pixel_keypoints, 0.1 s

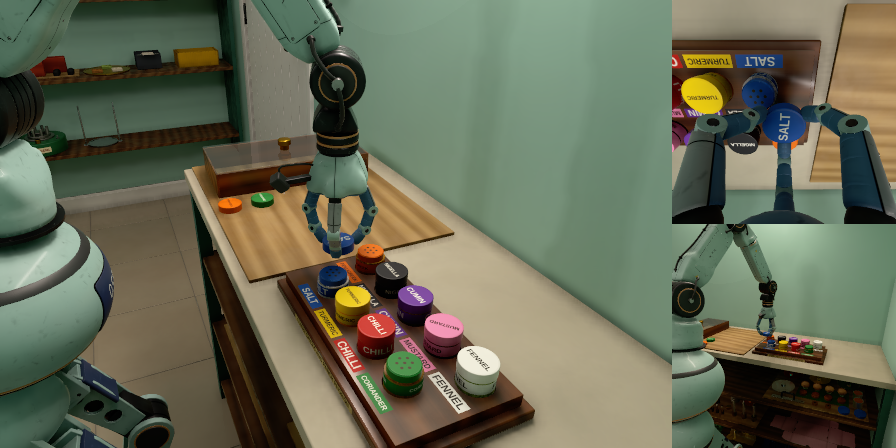R 3 25 785, 1 88 48, 11 -48 87, 43, tips 0 -29 146, 25 15 146, -26 15 146. Base. Camera 494, 0 -88 -47

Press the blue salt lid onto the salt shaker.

R497432461496554471499529456t500523490i473484485m527484485
